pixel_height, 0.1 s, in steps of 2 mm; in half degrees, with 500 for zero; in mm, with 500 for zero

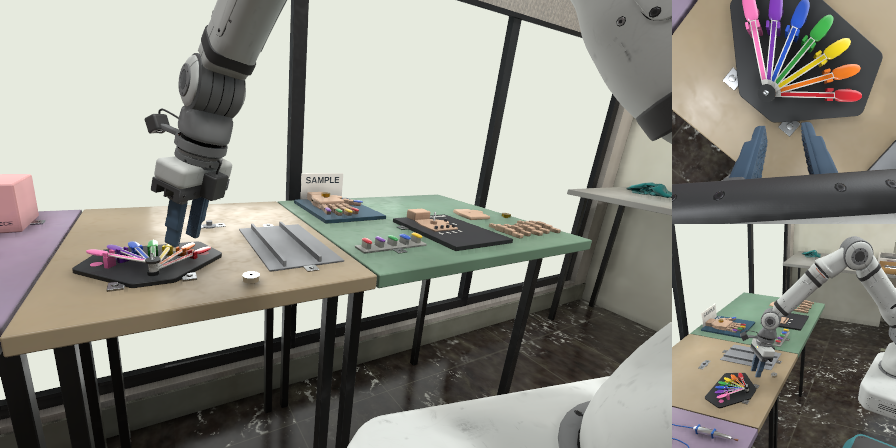R -226 181 515, -27 96 9, 31 -1 95, 35. Camera 1060, 2 28 96, 100 -7 0

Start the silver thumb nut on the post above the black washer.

R205234439499464491502
